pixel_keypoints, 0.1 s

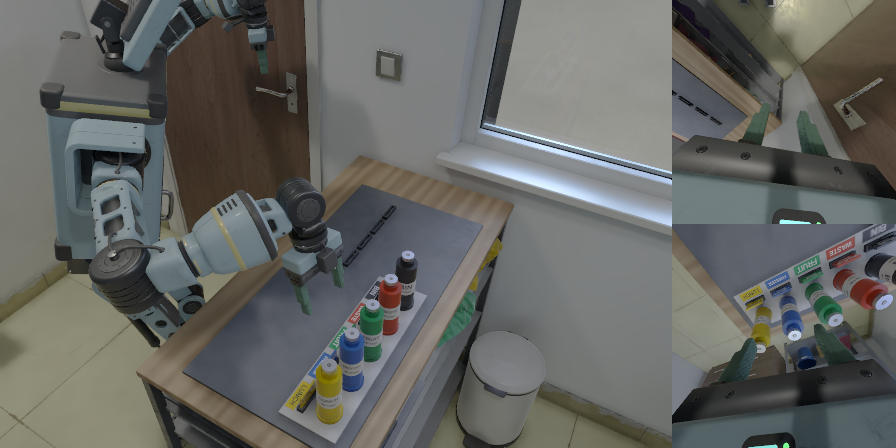R -25 135 1038, 17 83 53, 66 -49 56, 80. L -213 -470 1608, 8 76 64, -7 -64 77, 39. Base. Camera 1025, 0 -77 -64

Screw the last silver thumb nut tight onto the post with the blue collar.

R464518501463618496494571503 L421203500 B500500500
